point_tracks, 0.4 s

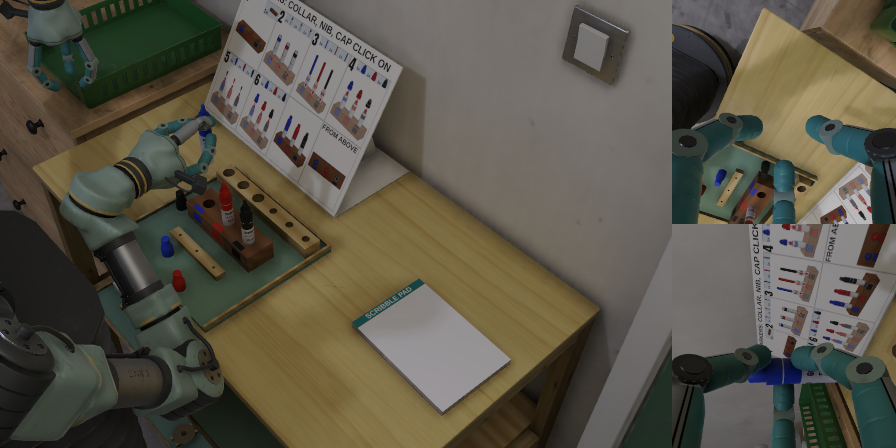R -212 -151 1301, 55 -51 66, -47 47 75, 22, tips 0 -20 145, 14 7 145, -18 10 147. L -466 -257 1414, -1 69 72, -19 -71 68, 40, tips 0 28 147, 24 -14 146, -24 -14 147. Base. Camera 1065, 1 -69 -72
0: (151.0, 163.6, 1.221)
1: (207.9, 121.9, 1.285)
2: (198.8, 136.4, 1.316)
3: (0.000, -0.020, 0.145)
4: (0.014, 0.007, 0.145)
5: (-0.018, 0.010, 0.147)
10: (51.3, 15.9, 1.327)
11: (68.8, 66.2, 1.434)
12: (67.8, 86.2, 1.394)
13: (0.000, 0.028, 0.147)
14: (0.024, -0.014, 0.146)
15: (-0.024, -0.014, 0.147)
base: (0.000, 0.000, 0.000)

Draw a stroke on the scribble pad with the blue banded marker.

0: (197.3, 191.7, 1.204)
1: (244.8, 143.1, 1.270)
2: (246.1, 157.0, 1.289)
3: (0.000, -0.014, 0.142)
4: (0.009, 0.008, 0.143)
5: (-0.008, 0.002, 0.141)
10: (51.5, 15.9, 1.327)
11: (69.0, 66.2, 1.433)
12: (68.0, 86.3, 1.393)
